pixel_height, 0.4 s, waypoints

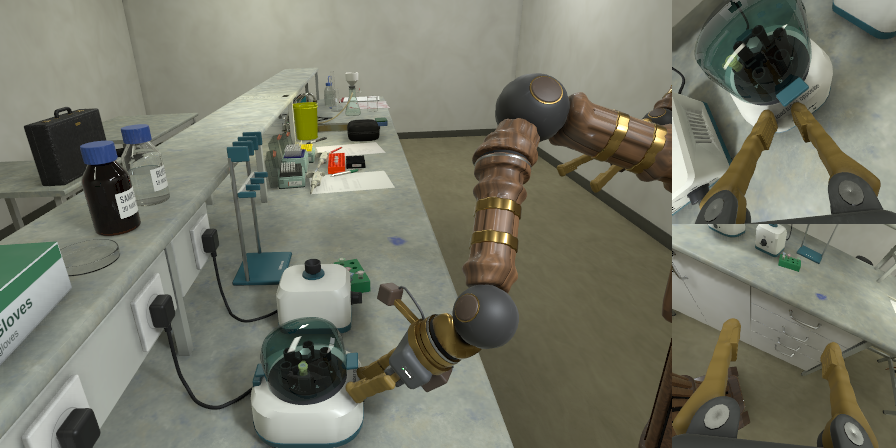R 540 344 1003, -86 49 -16, -19 -2 98, 100. L 15 458 497, -67 69 28, 45 8 89, 20. Camera 533, -2 40 92, 100 5 0

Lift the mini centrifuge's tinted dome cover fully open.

R578176189500500500500 L364379080501503500500
